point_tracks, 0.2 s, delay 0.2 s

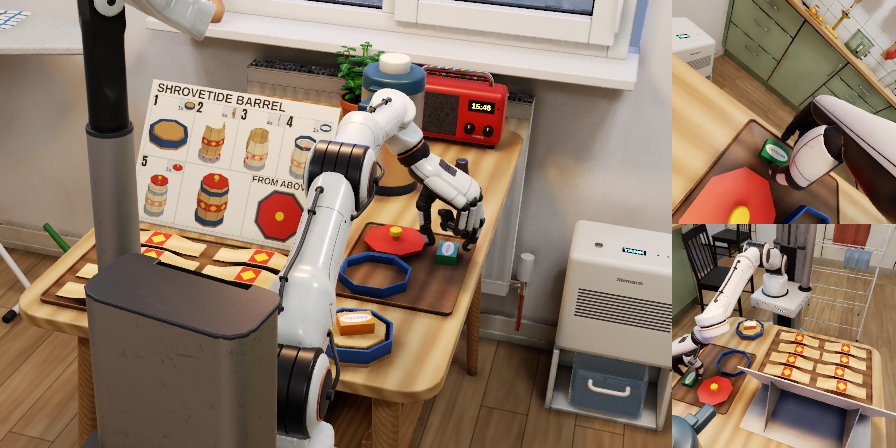R 226 32 2037, -4 88 47, 97 14 -18, 31, tips 21 30 176, 22 103 178, 9 62 106, -14 57 94, -30 55 85. Base. Camera 1772, 4 -88 -47
0: (453.3, 184.8, 1.981)
1: (435.3, 237.1, 2.042)
2: (460.7, 240.7, 2.033)
3: (0.021, 0.030, 0.176)
4: (0.022, 0.103, 0.178)
5: (0.009, 0.062, 0.106)
6: (-0.014, 0.057, 0.094)
7: (-0.030, 0.055, 0.085)
base: (0.000, 0.000, 0.000)

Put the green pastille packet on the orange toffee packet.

0: (452.6, 192.0, 1.989)
1: (434.5, 243.9, 2.050)
2: (460.1, 247.5, 2.040)
4: (0.021, 0.103, 0.178)
6: (-0.014, 0.057, 0.093)
